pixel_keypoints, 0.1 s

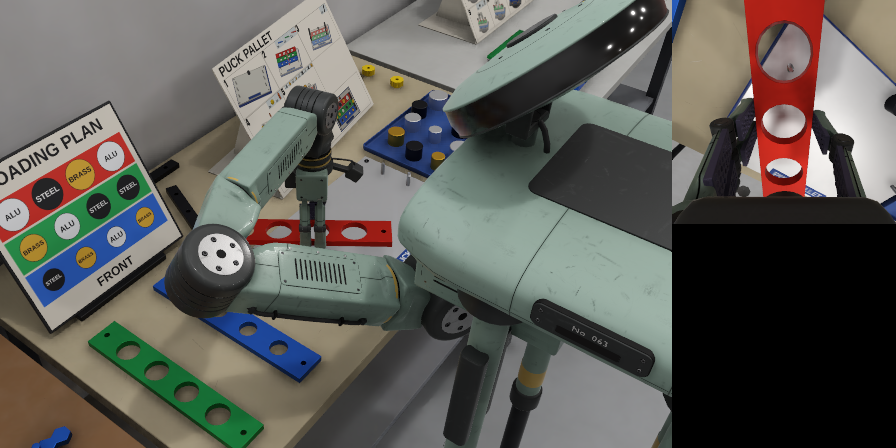R -40 6 1338, 0 76 65, 2 -65 76, 58. Base. Camera 985, 1 -75 -66

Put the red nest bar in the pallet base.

R484408517487505520482470513 B500500500
